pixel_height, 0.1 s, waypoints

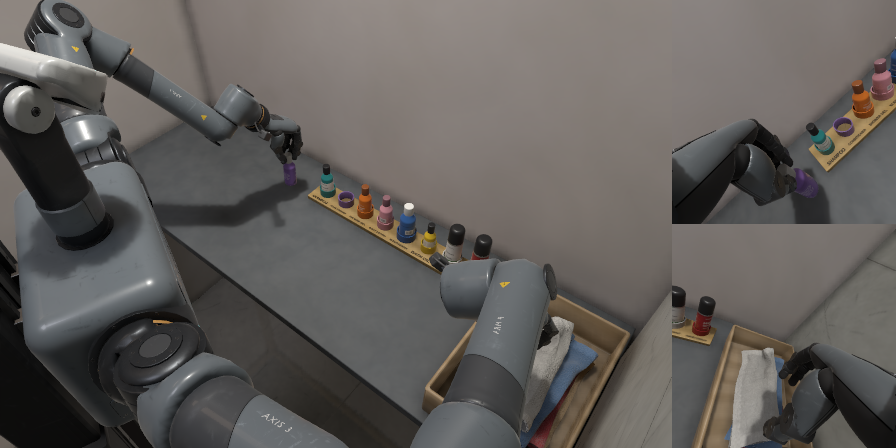R 246 726 435, 0 100 -2, 93 1 36, 58, tips 17 9 124, 27 84 125, 6 84 125, -16 84 121. L -155 795 1006, -1 100 0, -73 -1 -68, 11, tips 17 -33 124, 25 -61 125, 6 -60 125, -13 -54 121. Base. Camera 933, -3 72 69, 100 4 0

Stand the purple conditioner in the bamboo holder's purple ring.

R505334206500500500501t500501500i500500500m500500500r500500500 L295159144500500500489t502488496i499508498m500504498r499499500 B500500500
